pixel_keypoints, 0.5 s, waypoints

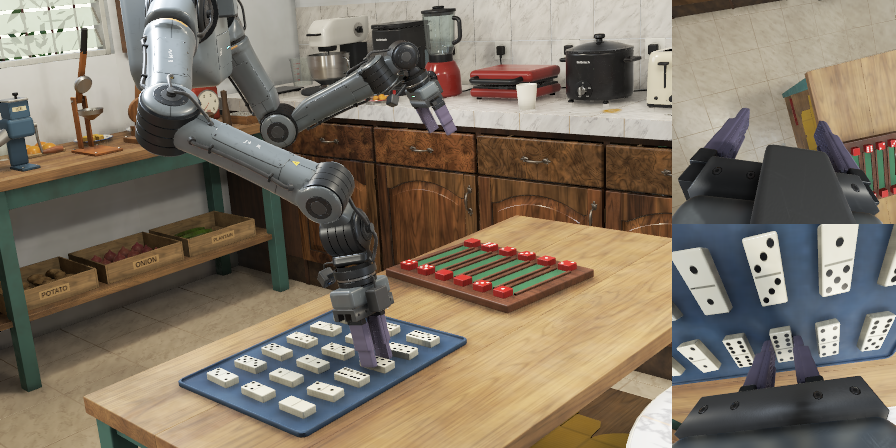R 64 214 1419, 24 96 12, 67 -25 70, 28. L 266 -245 2214, 49 82 31, 33 15 -93, 94. Base. Camera 1434, -8 -96 -27

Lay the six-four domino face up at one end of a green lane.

R520572497534681504541674490 B500500500
